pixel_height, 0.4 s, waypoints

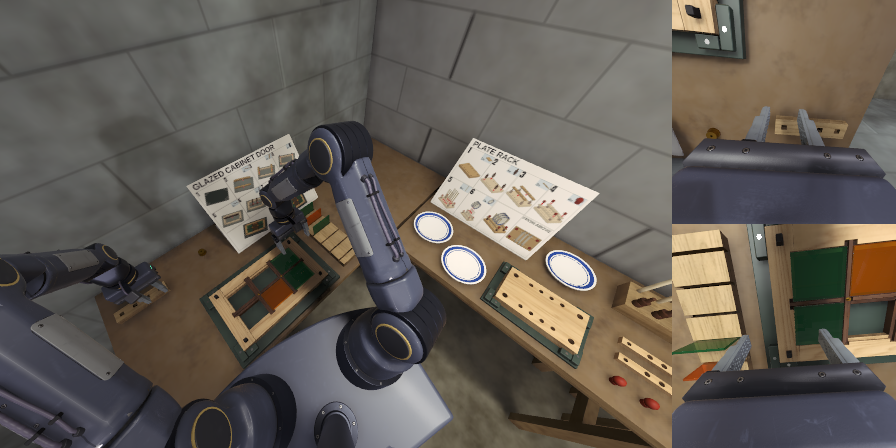R -146 693 420, 12 98 -12, -71 0 -70, 98. L -561 694 230, 0 100 0, -71 0 -71, 39. Base. Camera 767, 0 81 58, 100 0 0

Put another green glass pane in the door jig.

R310228089547500547500 L154293073500500500501 B500500500
